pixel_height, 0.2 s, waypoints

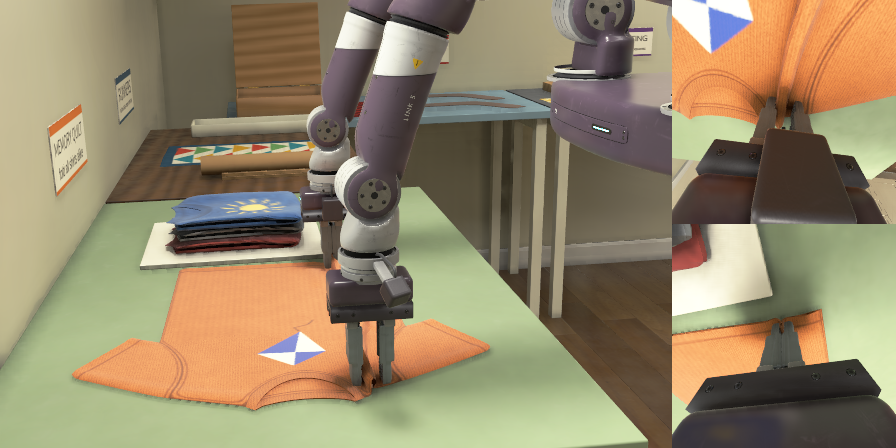R -20 441 1329, 0 100 0, 99 0 11, 4. L 28 441 906, 0 100 0, 99 0 11, 24. Base. Camera 456, -1 27 96, 100 3 0

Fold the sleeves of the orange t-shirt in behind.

R332260012500500500496 L370372012499499499495 B500500500
